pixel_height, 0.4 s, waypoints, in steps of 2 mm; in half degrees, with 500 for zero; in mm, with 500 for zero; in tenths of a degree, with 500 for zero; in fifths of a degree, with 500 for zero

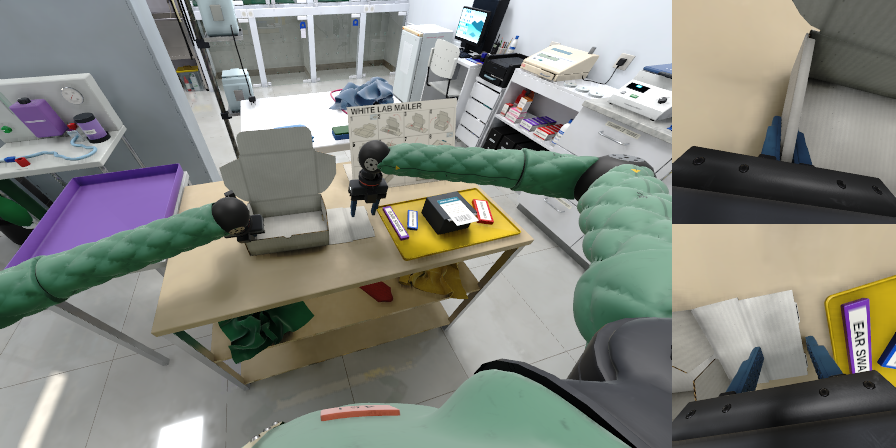R 91 580 590, -7 100 -1, 98 7 18, 60. L -271 603 514, -9 87 48, 98 0 19, 9. Base. Head -14 47. Camera 1444, 0 74 68, 100 0 0

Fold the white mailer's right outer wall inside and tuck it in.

R360217416500500500500 L252235412505500501498 B500500500
